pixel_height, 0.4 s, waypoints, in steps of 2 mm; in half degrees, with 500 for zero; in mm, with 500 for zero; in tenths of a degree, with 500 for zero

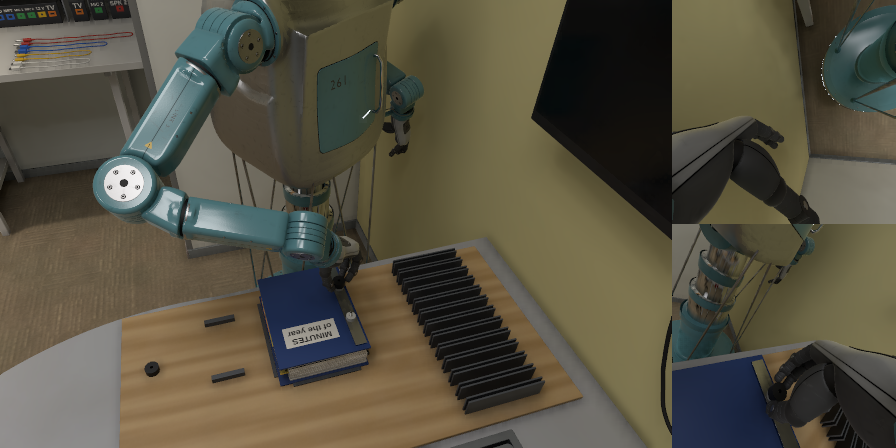R 19 749 689, 0 100 -1, 67 1 75, 27, tips 14 26 124, 24 68 125, 6 67 125. L 151 806 1314, -53 59 61, -65 -75 15, 96, tips 15 12 123, 21 -106 124, 4 -106 125. Base. Camera 1592, 1 66 75, 100 -2 0

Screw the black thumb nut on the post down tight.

R338278422501395500496t501503500i500497500m500498501 L381138393500500500500 B500500500
